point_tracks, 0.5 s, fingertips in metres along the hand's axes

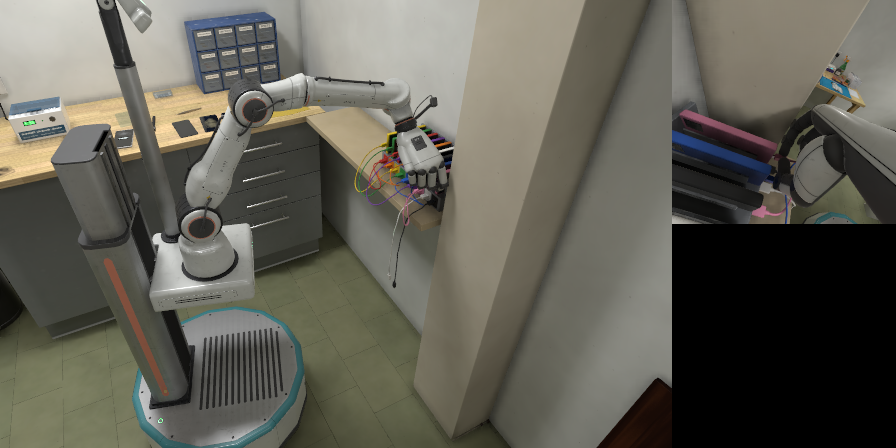R 288 -110 1347, 21 70 69, 35 60 -72, 0, tips 24 54 153, 30 77 157, 9 64 89, -14 61 80, -31 59 72. Base. Camera 1728, -1 -79 -61
0: (427.3, 155.1, 1.265)
1: (428.3, 185.0, 1.355)
2: (431.6, 188.6, 1.340)
3 thumb: (0.024, 0.054, 0.153)
4 index: (0.030, 0.077, 0.157)
5 middle: (0.009, 0.064, 0.089)
6 ring: (-0.014, 0.061, 0.080)
7 little: (-0.031, 0.059, 0.072)
base: (0.000, 0.000, 0.000)

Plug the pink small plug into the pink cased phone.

0: (428.4, 154.7, 1.268)
1: (429.2, 184.9, 1.357)
2: (432.6, 188.5, 1.342)
3 thumb: (0.029, 0.074, 0.143)
4 index: (0.030, 0.058, 0.146)
5 middle: (0.009, 0.063, 0.089)
6 ring: (-0.015, 0.060, 0.079)
7 little: (-0.030, 0.059, 0.073)
